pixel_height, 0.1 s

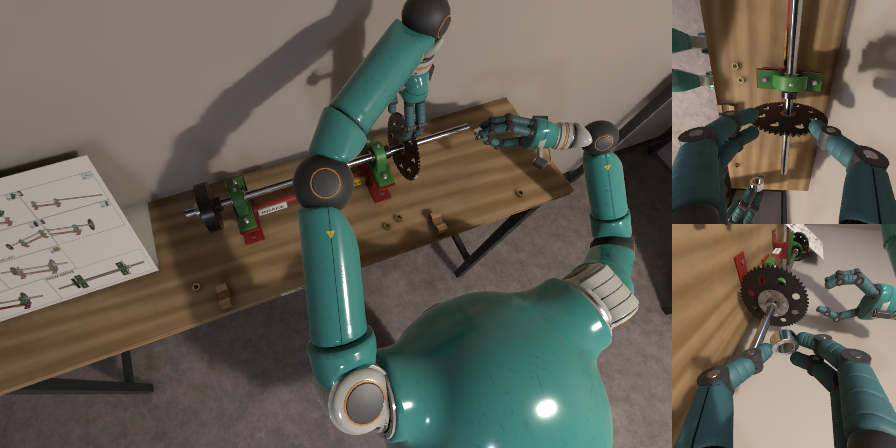R 352 680 546, -97 15 16, -18 -97 -15, 21, tips 0 -21 146, 12 21 147, -12 14 145. L 141 610 522, 0 100 1, -36 0 93, 55, tips 0 37 145, 12 -36 146, -12 -36 146. Base. Camera 841, 1 91 42, 100 -1 0

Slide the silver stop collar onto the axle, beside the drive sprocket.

R485127138488502514485t500505499i500491497m500498499 L399119231499500499501t500500500i500500500m500500500 B500500500
